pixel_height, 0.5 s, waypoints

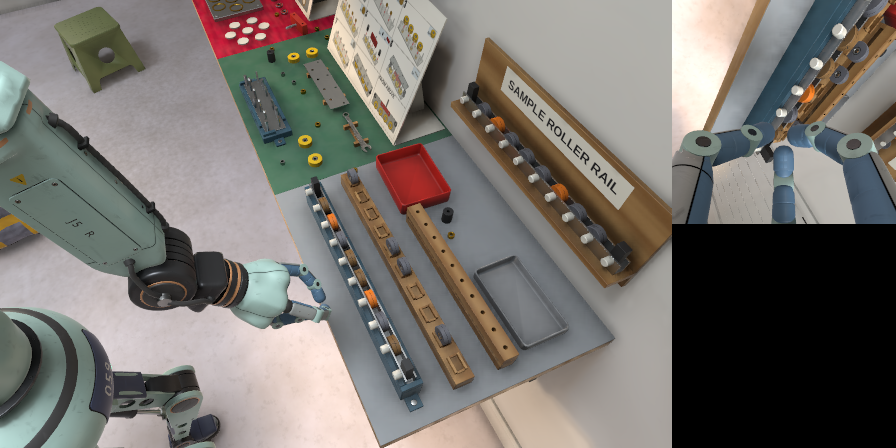R -61 642 309, 65 74 15, 68 -66 31, 12, tips 0 -18 145, 11 6 144, -11 6 144. Base. Camera 778, -4 81 58, 100 5 0

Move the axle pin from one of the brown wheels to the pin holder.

R344330101556535482508t500500502i505503503m495503503 B500500500
